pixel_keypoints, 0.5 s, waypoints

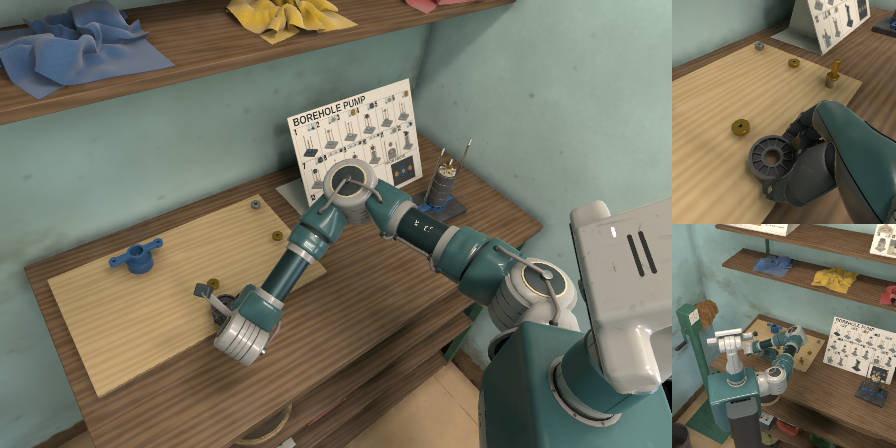R -230 181 971, -59 30 75, 51 -58 63, 33, tips 15 12 124, 15 77 125, 6 43 69, -10 40 61, -21 40 55. Base. Camera 886, 12 -68 -72

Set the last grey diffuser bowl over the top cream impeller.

R431584488399610495411592485t500512499i501488498m500500495r500501497l500501496 B500500500
